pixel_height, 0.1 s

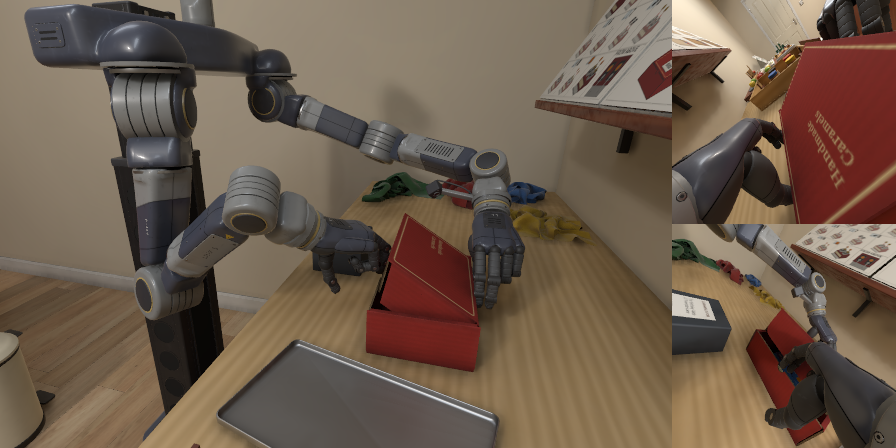R 32 291 555, 21 95 24, 87 -30 39, 64, tips 15 7 125, 24 85 125, 6 87 126, -10 41 66, -21 39 60. L 239 320 544, -6 97 -25, 23 26 94, 63, tips 15 -8 124, 23 -86 125, 7 -86 125, -10 -40 66, -21 -39 59. Base. Camera 378, 0 34 94, 100 1 0

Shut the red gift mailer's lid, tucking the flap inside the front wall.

R369275088509498499503i500500500m499506500r500500499l500500500 L478292057500501500499t500500500i503501501m500500500r500500500l500500500 B500500500
